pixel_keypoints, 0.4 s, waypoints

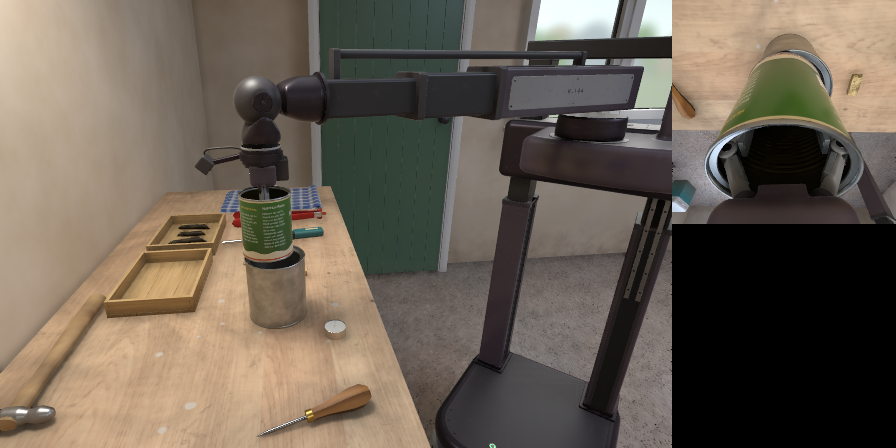R -121 -8 697, 0 93 36, -18 -35 92, 52. Camera 1323, 0 -93 -37

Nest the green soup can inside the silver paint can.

R434387513439501509437478516
